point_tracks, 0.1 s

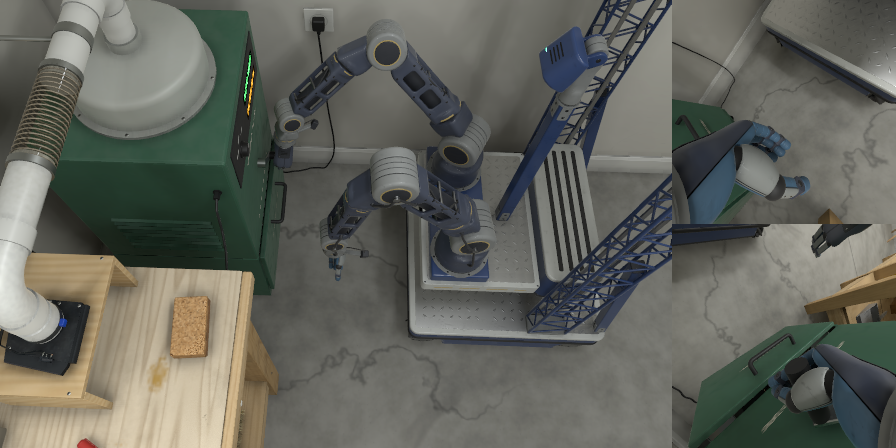R -161 -201 1703, -23 -7 97, -3 100 6, 0, tips 10 37 101, 19 41 105, 3 44 105, -10 39 103. L 7 139 1626, -2 87 49, -4 49 -87, 40, tips 12 -13 105, 17 -66 105, 3 -66 105, -10 -66 102. Camera 1818, -1 -44 -90
0: (288.0, 155.3, 1.586)
1: (282.3, 154.0, 1.702)
2: (282.2, 160.6, 1.703)
3: (0.010, 0.037, 0.101)
4: (0.019, 0.041, 0.105)
5: (0.003, 0.044, 0.105)
6: (-0.010, 0.039, 0.103)
10: (338.4, 235.1, 1.567)
11: (337.1, 276.5, 1.600)
12: (337.9, 264.9, 1.652)
13: (0.012, -0.013, 0.105)
14: (0.017, -0.066, 0.105)
15: (0.003, -0.066, 0.105)
16: (-0.010, -0.066, 0.102)

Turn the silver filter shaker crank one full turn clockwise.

0: (287.6, 169.5, 1.588)
1: (281.9, 166.8, 1.703)
2: (281.7, 173.3, 1.705)
3: (0.012, 0.036, 0.102)
4: (0.019, 0.042, 0.106)
6: (-0.010, 0.039, 0.102)
10: (338.4, 235.1, 1.567)
11: (337.1, 276.5, 1.599)
12: (337.9, 264.9, 1.652)
15: (0.003, -0.065, 0.105)
